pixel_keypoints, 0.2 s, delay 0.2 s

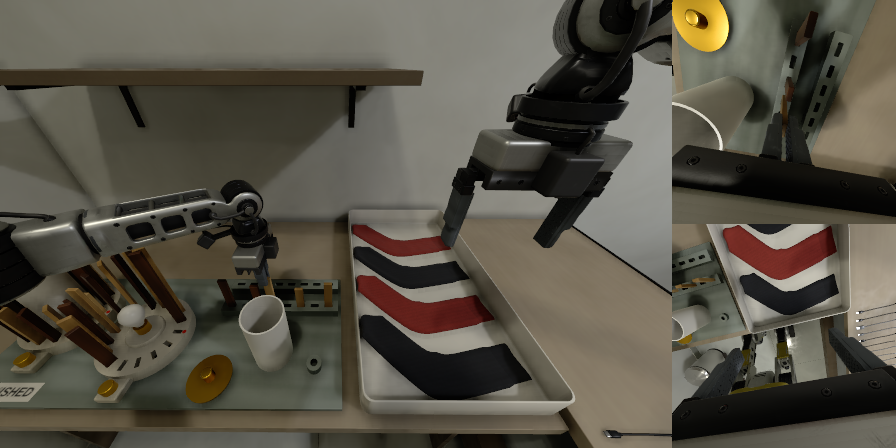R 203 14 281, 0 82 58, 100 1 -2, 110. L -169 127 524, 0 81 58, 1 -58 81, 7. Base. Camera 549, 0 -82 -58

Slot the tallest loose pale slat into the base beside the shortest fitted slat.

L411502444425562447423571456 B500500500
